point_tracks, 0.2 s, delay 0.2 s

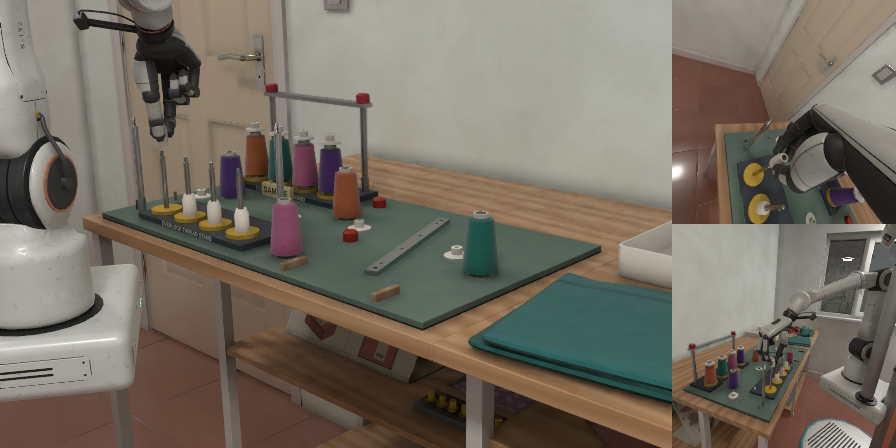R -321 -175 1649, 3 96 28, -2 -28 96, 13, tips 21 48 176, 34 82 178, 8 82 177, -14 61 79, -31 59 72. Base. Camera 466, -3 -96 -28
0: (153.2, 61.0, 1.616)
1: (157.7, 129.0, 1.634)
2: (160.8, 125.8, 1.665)
3: (0.021, 0.048, 0.176)
4: (0.034, 0.082, 0.178)
5: (0.008, 0.082, 0.177)
6: (-0.014, 0.061, 0.079)
7: (-0.031, 0.059, 0.072)
base: (0.000, 0.000, 0.000)

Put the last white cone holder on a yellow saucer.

0: (154.7, 79.8, 1.625)
1: (159.1, 146.5, 1.649)
2: (160.9, 144.4, 1.668)
3: (0.023, 0.062, 0.172)
4: (0.032, 0.072, 0.175)
5: (0.008, 0.078, 0.175)
7: (-0.030, 0.059, 0.072)
